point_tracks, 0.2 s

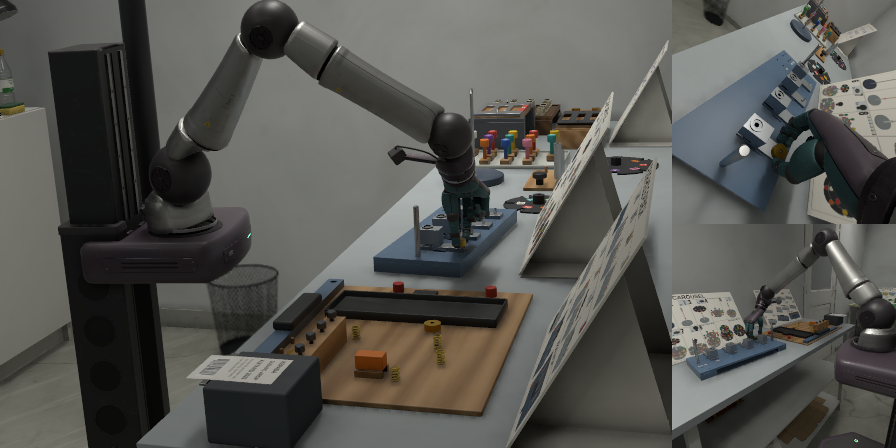R 225 24 1888, 6 97 23, 32 -24 92, 25, tips 15 28 124, 24 68 125, 7 68 125, -10 40 65, -21 39 59. Base. Camera 568, -6 -97 -25
0: (455.8, 172.0, 1.860)
1: (455.2, 239.5, 1.867)
2: (460.4, 233.3, 1.909)
3: (0.015, 0.028, 0.124)
4: (0.024, 0.068, 0.125)
5: (0.007, 0.068, 0.125)
6: (-0.010, 0.040, 0.065)
7: (-0.021, 0.039, 0.059)
base: (0.000, 0.000, 0.000)

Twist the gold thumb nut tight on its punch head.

0: (455.6, 172.0, 1.860)
1: (460.2, 239.7, 1.863)
2: (455.9, 233.0, 1.912)
3: (0.015, 0.025, 0.124)
4: (0.024, 0.069, 0.125)
5: (0.007, 0.070, 0.125)
6: (-0.010, 0.040, 0.066)
